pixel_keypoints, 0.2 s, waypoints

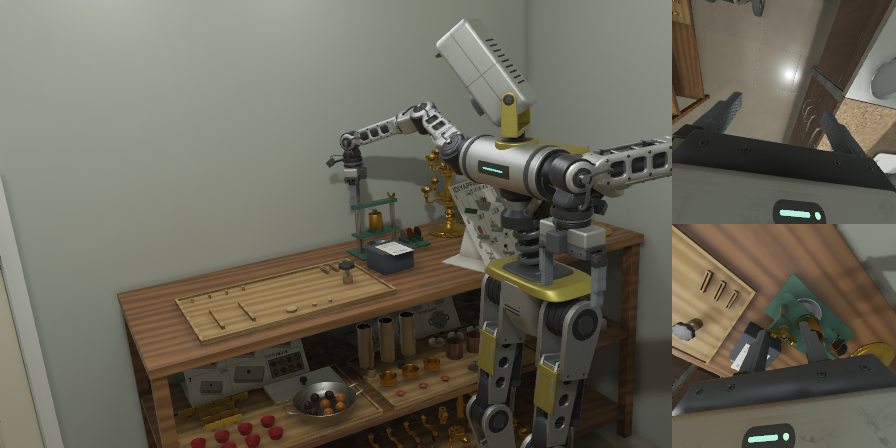R 69 -83 2296, 9 96 28, 20 -29 93, 43. L 418 115 1176, 9 96 28, 42 22 -88, 110. Base. Camera 774, -9 -96 -28

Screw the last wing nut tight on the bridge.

R516413500518467500519460500 L733498500 B501500500
